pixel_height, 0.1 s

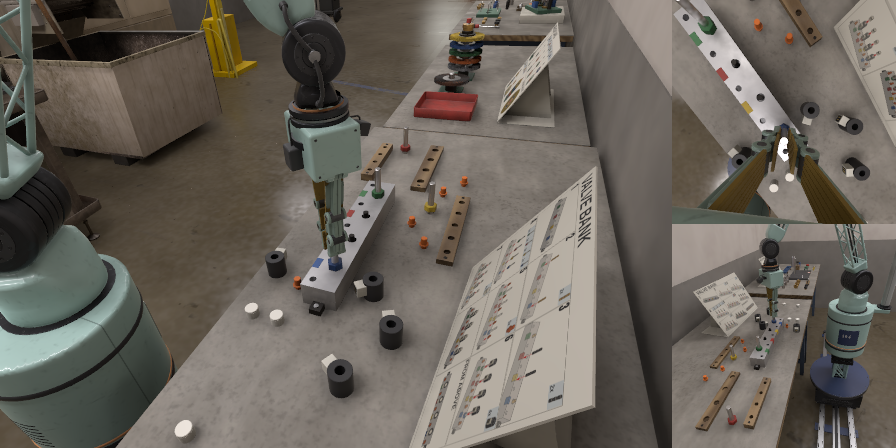R -38 466 590, 1 100 0, 40 0 -91, 14. Base. Camera 582, -4 59 81, 100 7 0

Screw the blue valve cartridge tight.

R331239116501541501486 B500500500
